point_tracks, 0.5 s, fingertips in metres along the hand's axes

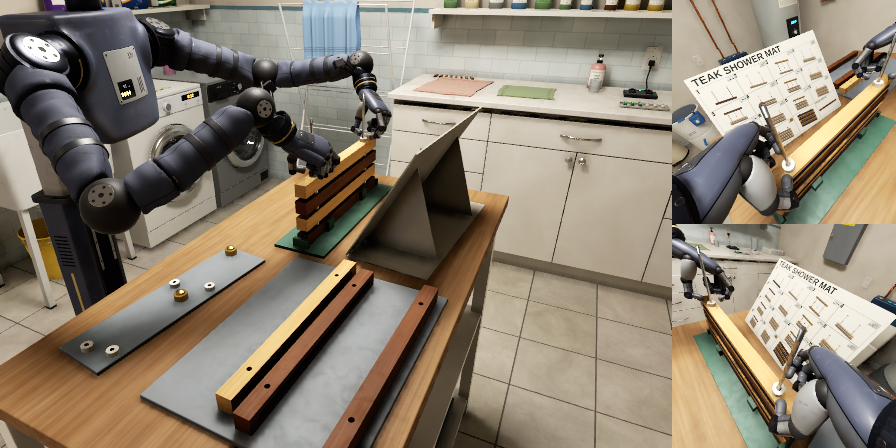R -50 -111 1056, -1 64 77, 100 -4 5, 19, tips 17 23 106, 17 70 107, 6 43 74, -10 41 66, -21 39 59. L 78 -231 1288, -27 94 19, -69 -32 65, 19, tips 17 -23 106, 17 -71 108, 7 -43 74, -10 -40 64, -22 -40 59. Base. Camera 550, -1 -89 -46
0: (311.2, 131.0, 0.964)
1: (303.8, 173.7, 1.055)
2: (321.3, 173.1, 1.057)
3 thumb: (0.017, 0.023, 0.106)
4 index: (0.017, 0.070, 0.107)
5 middle: (0.006, 0.043, 0.074)
6 ring: (-0.010, 0.041, 0.066)
7 little: (-0.021, 0.039, 0.059)
10: (376.4, 94.0, 1.265)
11: (358.6, 136.6, 1.300)
12: (369.0, 139.5, 1.275)
13 thumb: (0.017, -0.023, 0.106)
14 index: (0.017, -0.071, 0.108)
15 middle: (0.007, -0.043, 0.074)
16 ring: (-0.010, -0.040, 0.064)
17 little: (-0.022, -0.040, 0.059)
base: (0.000, 0.000, 0.000)

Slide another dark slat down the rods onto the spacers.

0: (311.0, 117.5, 0.919)
1: (303.2, 163.3, 1.011)
2: (321.6, 162.7, 1.013)
3 thumb: (0.017, 0.022, 0.107)
6 ring: (-0.010, 0.041, 0.065)
7 little: (-0.022, 0.040, 0.059)
10: (384.5, 78.5, 1.268)
11: (366.6, 121.4, 1.303)
12: (377.1, 124.0, 1.277)
14 index: (0.017, -0.071, 0.107)
15 middle: (0.007, -0.043, 0.073)
16 ring: (-0.010, -0.040, 0.066)
17 little: (-0.021, -0.040, 0.059)
